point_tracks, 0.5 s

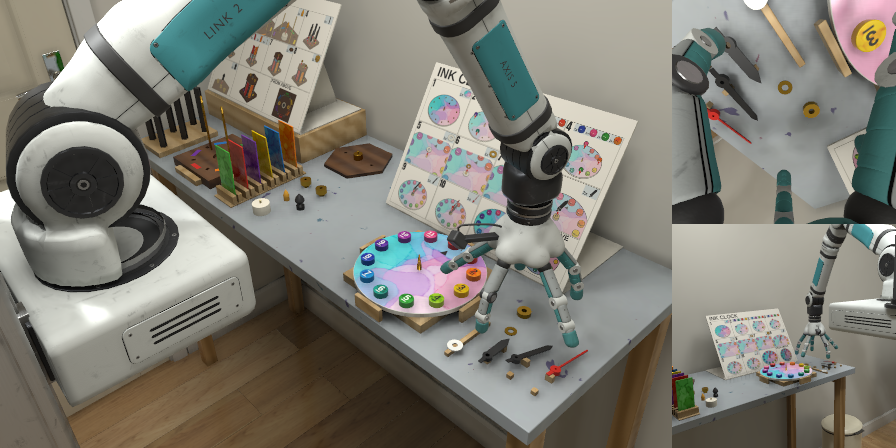R 276 111 975, 7 83 55, 77 -40 50, 156, tips 0 -84 147, 113 -37 129, 51 70 147, -51 70 147, -112 -37 129. Base. Camera 721, -7 -83 -55
0: (525.4, 230.8, 0.909)
1: (479.8, 324.1, 0.931)
2: (553.2, 270.9, 1.019)
3: (0.000, -0.084, 0.147)
4: (0.113, -0.037, 0.129)
5: (0.051, 0.070, 0.147)
6: (-0.051, 0.070, 0.147)
7: (-0.112, -0.037, 0.129)
base: (0.000, 0.000, 0.000)

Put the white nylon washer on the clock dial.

0: (507.3, 232.2, 0.899)
1: (482.2, 327.2, 0.917)
2: (518.4, 272.4, 1.013)
3: (0.000, -0.071, 0.147)
5: (0.040, 0.055, 0.147)
6: (-0.039, 0.054, 0.147)
7: (-0.113, -0.037, 0.129)
